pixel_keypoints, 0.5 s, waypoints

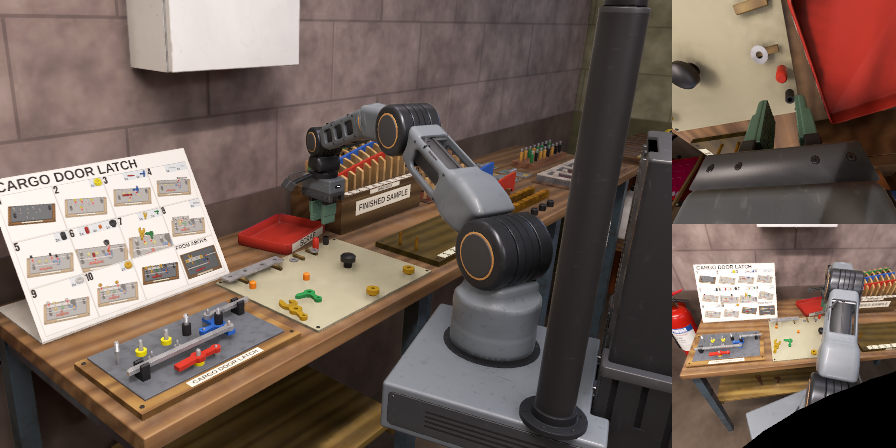R -34 -19 1517, -4 95 32, -73 -24 64, 28. Base. Camera 562, 3 -94 -33

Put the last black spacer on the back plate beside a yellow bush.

R491433520496505520483498519 B500500500
